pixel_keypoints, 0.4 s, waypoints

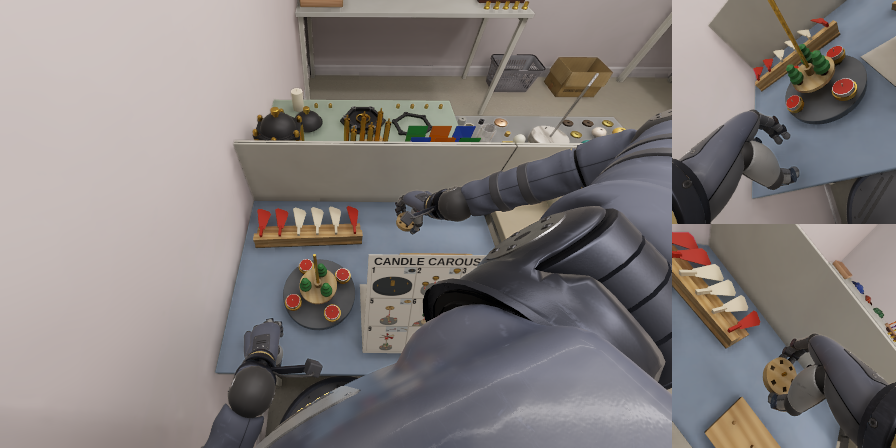R 204 -8 815, 0 57 82, -35 -77 53, 51, tips 15 14 124, 24 80 125, 6 80 125, -10 42 56, -22 41 51. L -140 293 680, 0 57 82, 18 81 -56, 44, tips 15 -17 125, 24 -76 126, 6 -76 125, -10 -40 66, -22 -39 59. Base. Head -35 55. Camera 1575, 0 -57 -82

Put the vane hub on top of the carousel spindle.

R552454409554507429537490412t501517497i499491499m500491498r500500500l501499501 L431663500442706497440659503t500500500i500500500m500499500r500500499l500500500 B500500500 E501500
